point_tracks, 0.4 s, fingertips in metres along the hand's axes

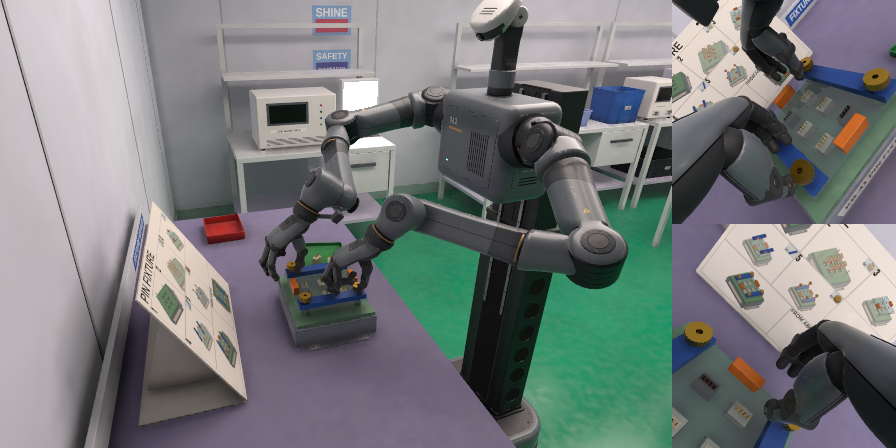R -119 112 1073, -1 90 44, -90 19 -40, 39, tips 17 19 124, 26 75 124, 6 75 125, -13 40 66. L 30 141 1010, -1 91 42, 100 3 -3, 35, tips 11 -23 122, 26 -75 125, 6 -75 124, -13 -40 67. Camera 1521, 0 -90 -43
0: (283.0, 224.8, 1.021)
1: (296.6, 267.1, 1.085)
2: (273.4, 272.8, 1.061)
3 thumb: (0.017, 0.019, 0.124)
4 index: (0.026, 0.075, 0.124)
5 middle: (0.006, 0.075, 0.125)
6 ring: (-0.013, 0.040, 0.066)
10: (349.4, 238.3, 0.959)
11: (360.3, 286.2, 1.009)
12: (336.0, 285.5, 1.011)
13 thumb: (0.011, -0.023, 0.122)
14 index: (0.026, -0.075, 0.125)
15 middle: (0.006, -0.075, 0.124)
16 ring: (-0.013, -0.040, 0.067)

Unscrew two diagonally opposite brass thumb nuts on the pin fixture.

0: (289.1, 217.2, 1.051)
1: (300.3, 259.9, 1.110)
2: (281.1, 262.8, 1.097)
3 thumb: (0.017, 0.029, 0.123)
4 index: (0.026, 0.070, 0.124)
5 middle: (0.006, 0.070, 0.124)
6 ring: (-0.013, 0.040, 0.064)
10: (358.8, 234.7, 0.972)
11: (367.2, 282.8, 1.019)
12: (346.7, 280.4, 1.027)
13 thumb: (0.018, -0.030, 0.122)
14 index: (0.026, -0.069, 0.124)
15 middle: (0.006, -0.070, 0.123)
16 ring: (-0.013, -0.041, 0.065)
